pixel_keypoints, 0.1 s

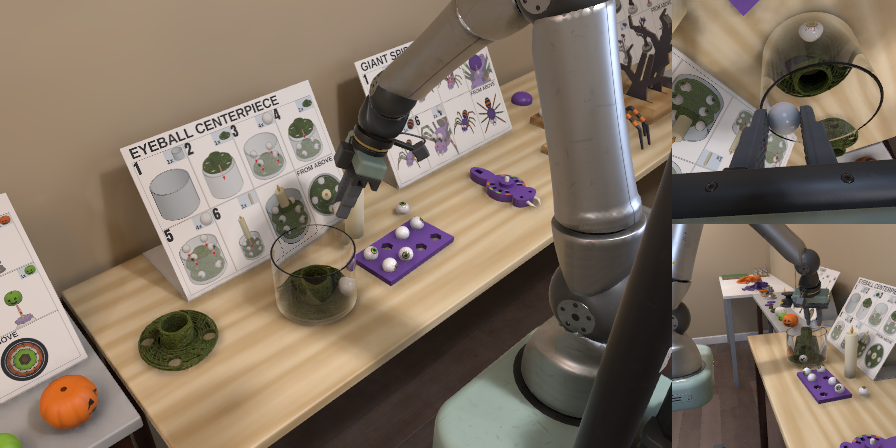R 10 -32 1082, -37 78 50, 16 58 -80, 27. Base. Camera 788, -4 -80 -60

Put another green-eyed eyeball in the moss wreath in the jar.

R510413486483493476484503496 B500500500
